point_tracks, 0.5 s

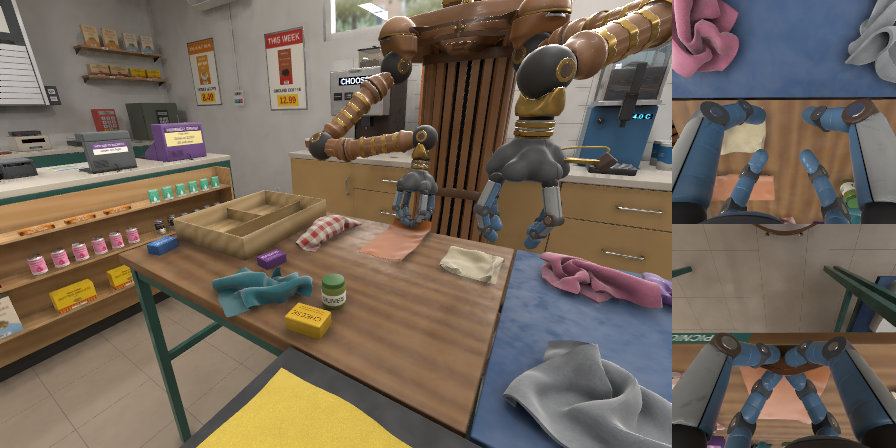R 254 -1 1026, -12 98 16, 20 18 -96, 16, tips 0 -20 172, 16 0 170, 0 15 170, -15 0 170. L 351 14 601, 2 93 36, 19 35 -92, 70, tips 0 45 178, 45 0 179, 0 -45 179, -45 0 178. Base. Camera 391, -2 -93 -36
0: (415.6, 187.3, 1.007)
1: (407.7, 221.7, 1.043)
2: (412.4, 223.6, 1.008)
3: (0.000, -0.020, 0.172)
4: (0.016, 0.000, 0.170)
5: (0.000, 0.015, 0.170)
6: (-0.015, 0.000, 0.170)
10: (524.3, 169.8, 0.558)
11: (529.8, 239.0, 0.560)
12: (496.6, 222.2, 0.643)
13: (0.000, 0.045, 0.178)
14: (0.045, 0.000, 0.179)
15: (0.000, -0.045, 0.179)
16: (-0.045, 0.000, 0.178)
base: (0.000, 0.000, 0.000)

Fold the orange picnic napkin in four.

0: (416.0, 187.0, 1.008)
1: (409.1, 221.8, 1.037)
2: (411.7, 222.8, 1.018)
3: (0.000, -0.014, 0.172)
4: (0.009, 0.000, 0.169)
5: (0.000, 0.010, 0.169)
6: (-0.008, 0.000, 0.169)
10: (524.2, 169.7, 0.558)
11: (529.8, 239.0, 0.560)
12: (496.6, 222.2, 0.643)
